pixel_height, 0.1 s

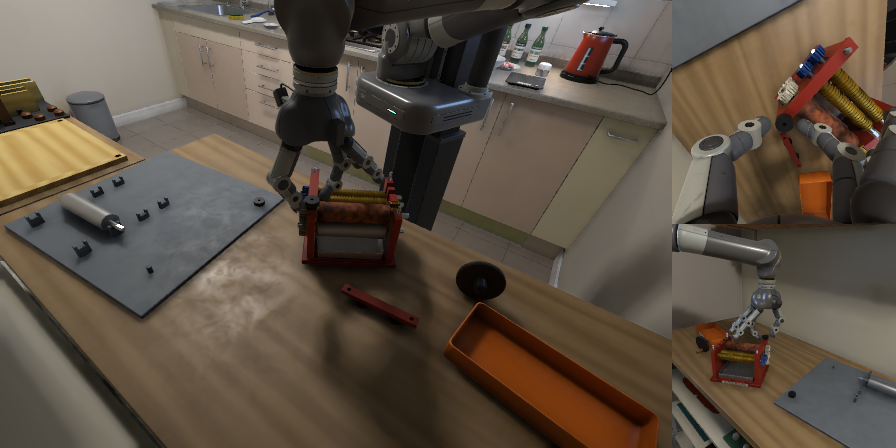R -20 317 450, 0 100 0, 81 0 58, 34, tips 0 -30 176, 30 125 157, 0 28 178, -30 125 156. Base. Camera 480, 4 65 76, 100 -7 0

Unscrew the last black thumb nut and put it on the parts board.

R311194162499514500501t500500500i500500500m500501500r500500500 B500500500
